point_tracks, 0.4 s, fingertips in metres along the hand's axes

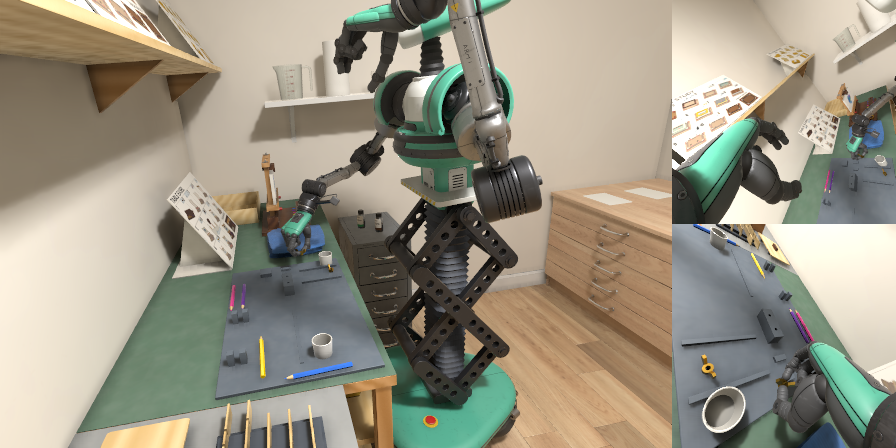R -114 99 1234, 5 95 32, -62 28 -73, 3, tips 18 34 106, 18 57 108, 7 45 62, -10 42 56, -22 42 51. L 41 -273 707, -30 73 62, 67 62 -41, 57, tips 15 -11 124, 23 -83 126, 6 -82 126, -10 -40 66, -21 -39 59. Base. Camera 1315, -8 -94 -34
0: (296.0, 218.4, 1.195)
1: (301.7, 252.9, 1.242)
2: (296.7, 255.3, 1.225)
3 thumb: (0.018, 0.034, 0.106)
4 index: (0.018, 0.057, 0.108)
5 middle: (0.007, 0.045, 0.062)
6 ring: (-0.010, 0.042, 0.056)
7 little: (-0.022, 0.042, 0.051)
10: (382.3, 3.2, 0.633)
11: (372.5, 83.9, 0.692)
12: (343.4, 64.4, 0.723)
13 thumb: (0.015, -0.011, 0.124)
14 index: (0.023, -0.083, 0.126)
15 middle: (0.006, -0.082, 0.126)
16 ring: (-0.010, -0.040, 0.066)
17 little: (-0.021, -0.039, 0.059)
base: (0.000, 0.000, 0.000)

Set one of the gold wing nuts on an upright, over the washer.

0: (292.4, 205.4, 1.202)
1: (298.8, 240.6, 1.245)
2: (294.0, 242.4, 1.232)
3 thumb: (0.018, 0.039, 0.104)
4 index: (0.019, 0.050, 0.105)
5 middle: (0.007, 0.045, 0.063)
6 ring: (-0.010, 0.041, 0.057)
10: (382.3, 3.2, 0.634)
11: (372.5, 83.9, 0.692)
12: (343.4, 64.4, 0.723)
17 little: (-0.021, -0.040, 0.059)
